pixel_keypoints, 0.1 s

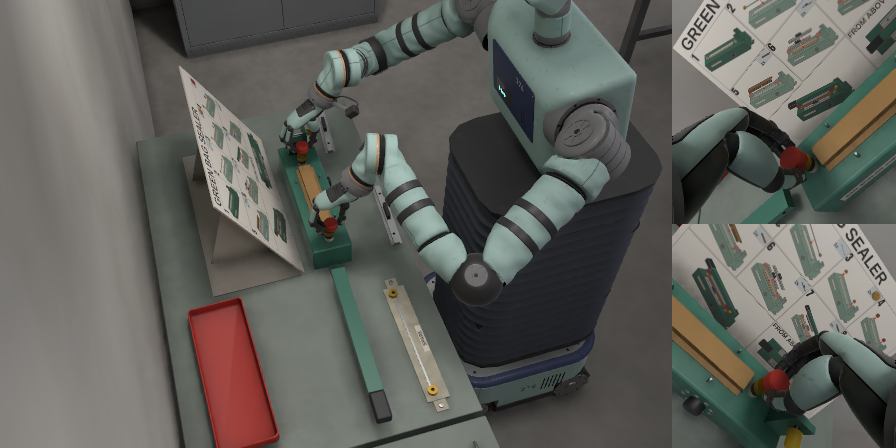R -73 -172 1623, 2 65 76, -96 23 -16, 23, tips 13 23 104, 17 58 105, 4 58 105. L -12 -2 1488, 2 64 77, 96 -22 16, 23, tips 12 -20 105, 18 -55 106, 3 -55 105. Base. Camera 1245, -3 -64 -76

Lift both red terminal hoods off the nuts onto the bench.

R471295493481358493468362494t500509498i500496499m500497499 L500435495508493494495498496t501492499i499508498m500502499 B500500500
